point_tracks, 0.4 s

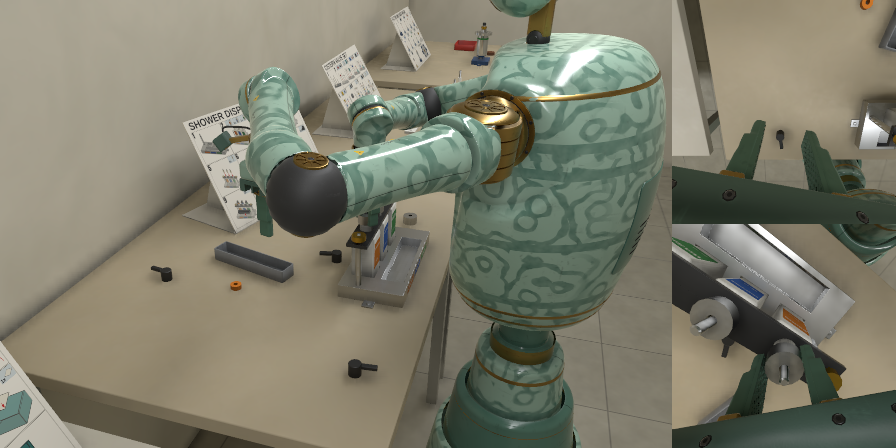R 64 -17 1302, -1 89 45, 50 39 -77, 34. L -99 -2 1029, 0 89 45, 52 -38 76, 39. Base. Camera 730, 0 -89 -45
0: (367.7, 160.8, 1.249)
1: (359.0, 210.0, 1.324)
2: (373.1, 220.0, 1.281)
10: (271.2, 152.9, 0.975)
11: (285.0, 215.1, 1.051)
12: (263.8, 228.9, 1.006)
base: (0.000, 0.000, 0.000)

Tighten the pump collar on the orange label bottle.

0: (367.0, 160.4, 1.249)
1: (354.7, 209.1, 1.326)
2: (375.2, 220.4, 1.279)
10: (271.0, 152.9, 0.975)
11: (284.9, 215.1, 1.052)
12: (263.7, 228.8, 1.006)
